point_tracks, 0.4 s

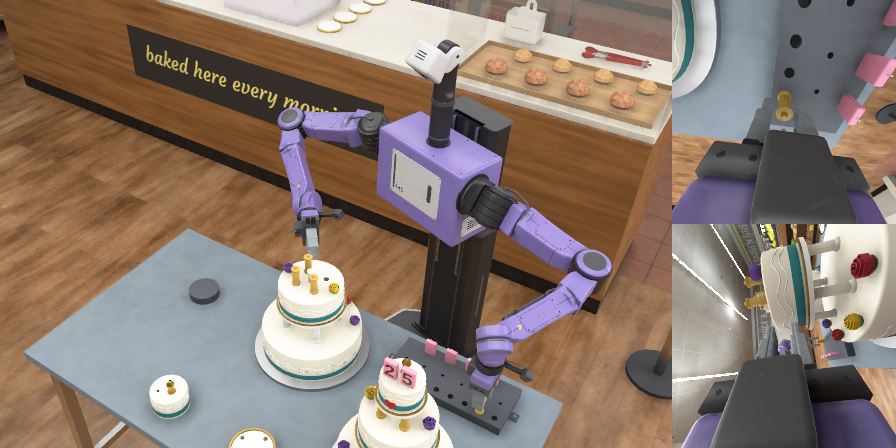R -63 71 1950, 11 61 -78, 0 79 62, 22. L 359 429 1732, -1 78 62, 55 -51 66, 35. Base. Camera 2202, 1 -79 -62
0: (308.6, 221.9, 2.043)
1: (312.0, 242.7, 1.937)
2: (312.2, 254.2, 1.962)
10: (487.9, 365.6, 1.657)
11: (485.5, 390.3, 1.750)
12: (476.3, 405.3, 1.714)
base: (0.000, 0.000, 0.000)

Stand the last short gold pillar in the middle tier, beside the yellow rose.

0: (308.6, 221.9, 2.044)
1: (311.9, 242.6, 1.937)
2: (312.1, 254.2, 1.963)
10: (488.2, 366.2, 1.660)
11: (482.9, 395.6, 1.741)
12: (479.5, 401.1, 1.728)
